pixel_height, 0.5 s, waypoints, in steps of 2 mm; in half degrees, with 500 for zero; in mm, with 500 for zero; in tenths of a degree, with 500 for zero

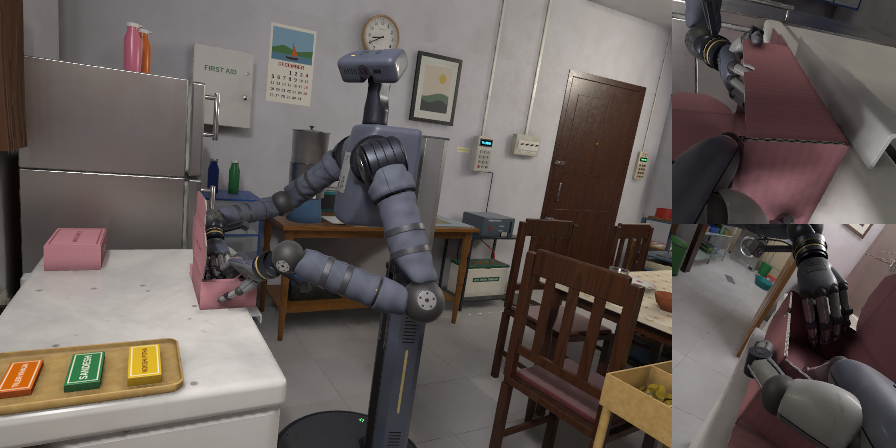R -280 434 1199, 22 94 -27, 29 -33 -90, 13, tips 73 79 78, 21 106 124, 6 107 125, -13 107 122, -31 103 102. L -234 405 994, -64 75 -16, 38 13 -92, 3, tips 10 -43 121, 21 -60 123, 4 -61 125, -12 -63 121, -28 -65 109. Base. Camera 1281, 2 19 98, 99 -10 0

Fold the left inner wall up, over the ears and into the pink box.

R224283420503500498487t497502499i500499500m501493501r501500499l500500500 L222306427500501498497t506492498i499501500m500505499r500501500l501502499 B500500500
